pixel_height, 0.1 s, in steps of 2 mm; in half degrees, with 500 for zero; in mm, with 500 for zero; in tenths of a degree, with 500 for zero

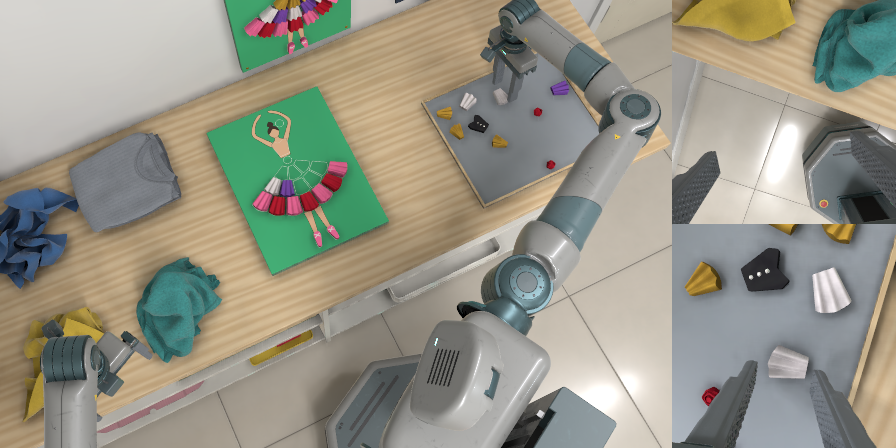R 400 1630 946, 7 99 -12, -49 14 86, 52. L -413 1375 186, 0 100 0, 59 0 81, 128. Base. Camera 2479, -1 94 34, 100 1 0

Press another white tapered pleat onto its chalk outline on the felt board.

R503088421500502500500 L119383552500500500500 B500500500
